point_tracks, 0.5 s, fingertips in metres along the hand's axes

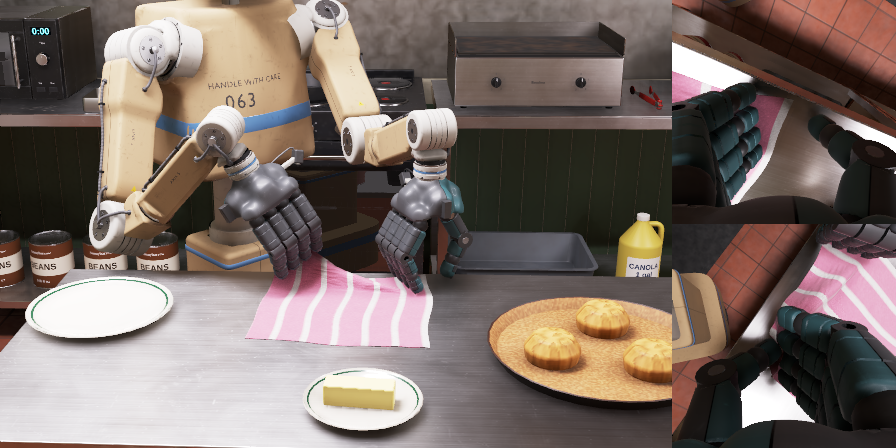R -77 53 1717, 47 81 35, 49 9 -87, 0, tips 0 -17 180, 43 3 183, 14 3 183, -14 3 183, -43 3 183. L 169 83 1732, 0 94 34, 93 -13 34, 59, tips 0 43 180, 43 -42 184, 14 -42 184, -14 -42 184, -43 -42 184. Camera 1592, -1 -94 -34
0: (261.0, 198.4, 1.675)
1: (290.9, 251.0, 1.726)
2: (295.8, 252.3, 1.708)
3 thumb: (0.000, -0.017, 0.180)
4 index: (0.043, 0.003, 0.183)
5 middle: (0.014, 0.003, 0.183)
6 ring: (-0.014, 0.003, 0.183)
7 little: (-0.043, 0.003, 0.183)
10: (427.8, 206.3, 1.691)
11: (444.7, 264.4, 1.745)
12: (406.7, 270.4, 1.718)
13 thumb: (0.000, 0.043, 0.180)
14 index: (0.043, -0.042, 0.184)
15 middle: (0.014, -0.042, 0.184)
16 ring: (-0.014, -0.042, 0.184)
17 little: (-0.043, -0.042, 0.184)

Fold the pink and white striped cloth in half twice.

0: (264.4, 197.9, 1.677)
1: (294.5, 250.4, 1.728)
2: (299.6, 251.6, 1.710)
3 thumb: (0.000, 0.005, 0.170)
4 index: (0.043, -0.007, 0.179)
5 middle: (0.014, -0.007, 0.179)
6 ring: (-0.014, -0.007, 0.179)
7 little: (-0.043, -0.007, 0.179)
10: (428.4, 209.4, 1.694)
11: (446.5, 266.9, 1.750)
12: (405.1, 273.4, 1.720)
13 thumb: (0.000, 0.049, 0.181)
14 index: (0.043, -0.040, 0.184)
